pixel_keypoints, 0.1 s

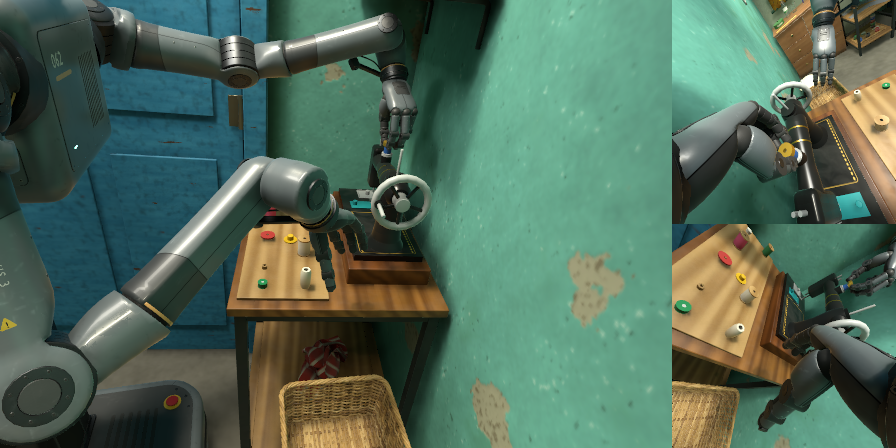R 6 73 700, 24 88 42, 26 -47 84, 96, tips 17 -13 122, 29 106 123, 6 107 125, -18 107 121. L 125 -195 907, -10 86 51, -32 -51 80, 20, tips 19 -28 123, 25 -65 123, 6 -64 124, -13 -40 60. Base. Camera 548, 10 -86 -50

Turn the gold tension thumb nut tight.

R485470500t500500500i500500500m500500500r500500500 L561296499548370502555380495t500500500i500499500m500499500r500500500 B500500500
